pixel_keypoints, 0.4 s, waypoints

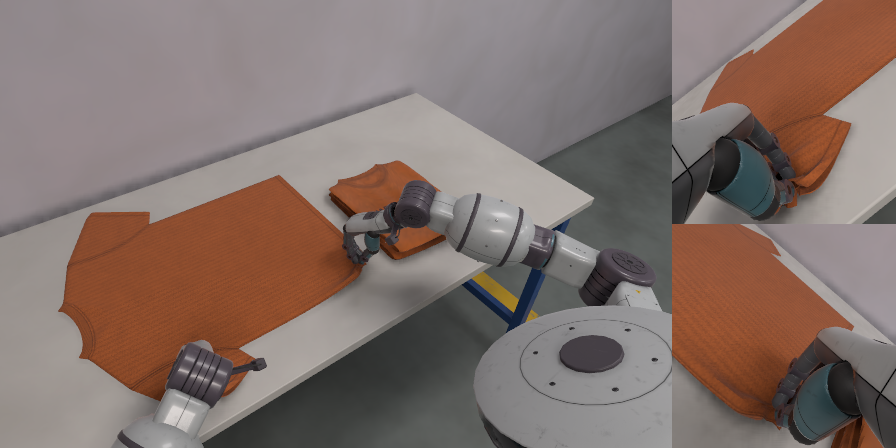R 61 87 1381, -5 75 65, -82 -40 40, 0, tips 21 54 150, 31 66 152, 6 69 153. L -257 333 1076, -3 76 65, 48 58 -66, 0, tips 23 -53 151, 31 -71 154, 6 -66 152. Base. Camera 1792, 4 -75 -66

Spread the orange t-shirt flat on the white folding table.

R526490496525546496519542497t503515494i499488496m501494498 L358669484368730485365719485t502483493i499516494m500502499
